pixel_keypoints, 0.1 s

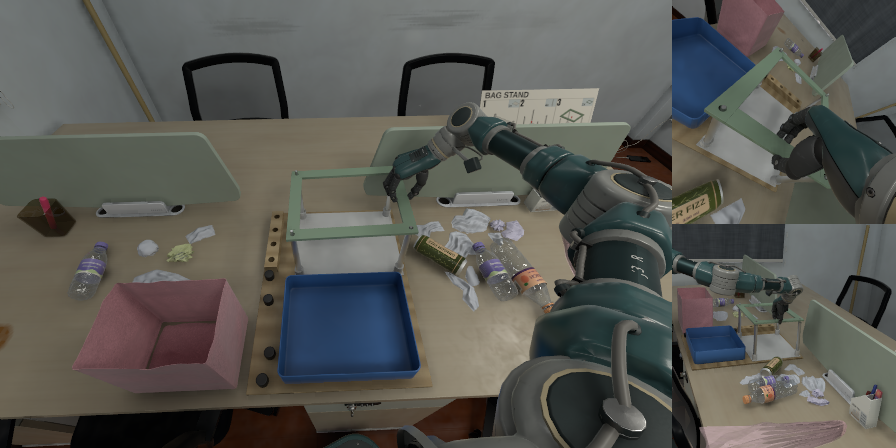R 173 -74 743, -4 63 77, -100 2 -7, 25, tips 15 27 124, 24 67 125, 6 67 125, -10 43 56, -22 42 50. Base. Head -24 49. Camera 1470, 0 -65 -76

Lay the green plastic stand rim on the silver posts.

R577403507570459506559458506t501520494i499489497m500488495r500500500l501499501 B500500500
